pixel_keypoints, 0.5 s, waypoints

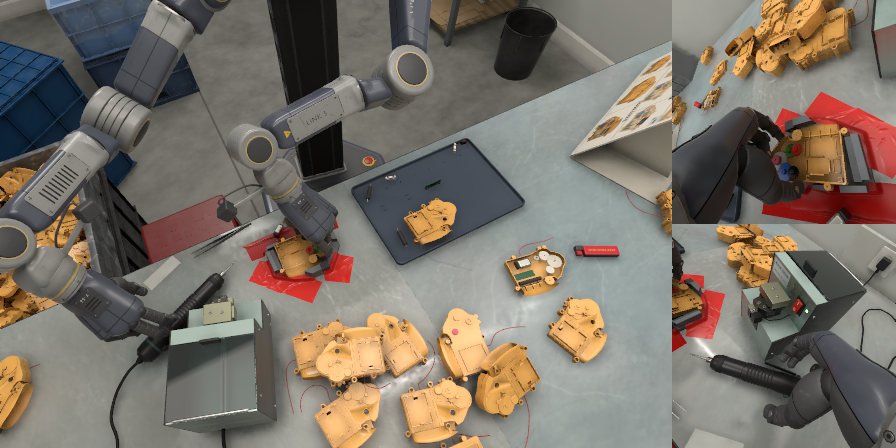R -310 140 696, 17 24 96, 73 62 -28, 60, tips 15 10 124, 23 84 125, 6 85 125, -10 40 66, -21 39 60. L -45 34 803, 5 40 92, -77 -57 29, 38, tips 15 -10 124, 15 -82 125, 6 -43 67, -10 -40 59, -21 -40 54. Base. Camera 738, -4 -51 -86

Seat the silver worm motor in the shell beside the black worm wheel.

R269615500304597501334647499t500500500i501501500m500500500r500500500l500500500 L467475497465512491482530494t501483498i502517498m500499496r499498497l500499498 B500500500
